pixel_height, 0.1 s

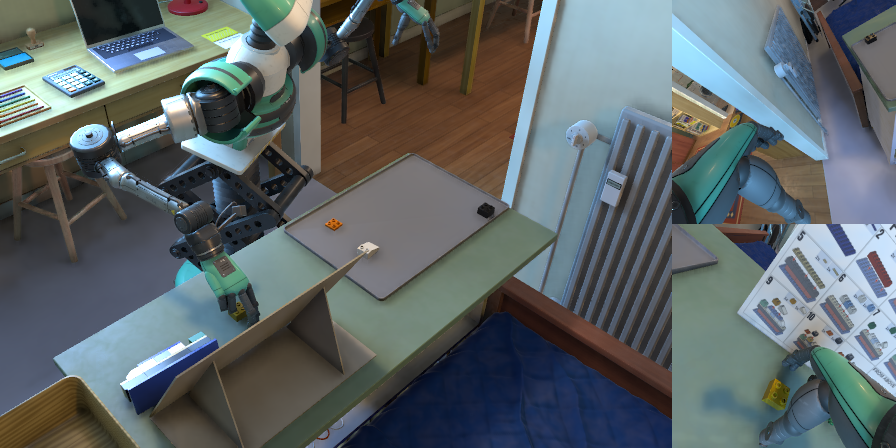R -199 1090 1028, -1 100 1, 69 1 -72, 92, tips 15 -7 124, 24 100 126, 6 101 125, -10 40 66, -22 39 59. L 245 905 1932, 0 100 0, -92 0 38, 96, tips 15 12 123, 21 -106 124, 4 -106 125, -13 -107 122, -28 -104 102. Base. Camera 1115, 1 64 77, 100 -1 0

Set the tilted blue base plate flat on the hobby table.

R236298049500500500501t500500500i500500500m500500500r500500500l500499500 L413044210 B500500500
